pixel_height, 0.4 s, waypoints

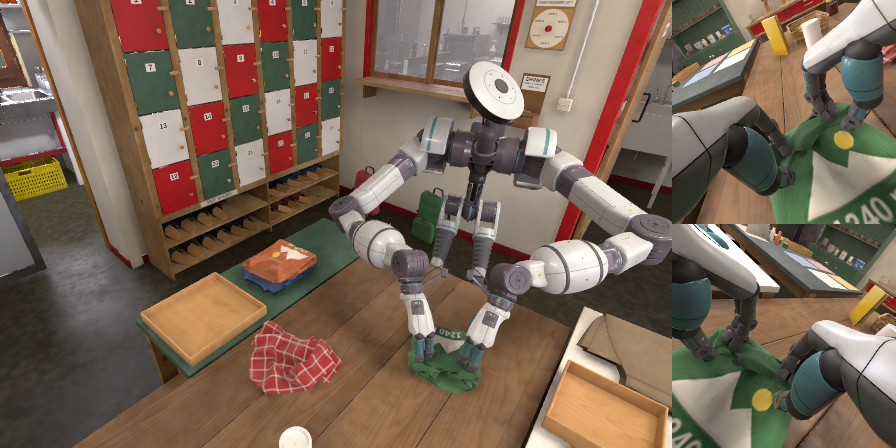R 264 853 747, 13 99 -6, -9 -5 -99, 18, tips 22 39 153, 30 77 154, 6 77 155. L 380 851 723, -15 99 2, 47 5 88, 18, tips 21 -39 153, 30 -77 154, 6 -77 154. Base. Camera 902, 1 51 86, 100 -2 0

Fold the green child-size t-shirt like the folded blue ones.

R421353030501500499499t500500500i500501500m500500499 L464360033500500500499t500501500i500500500m500500500 B500500500
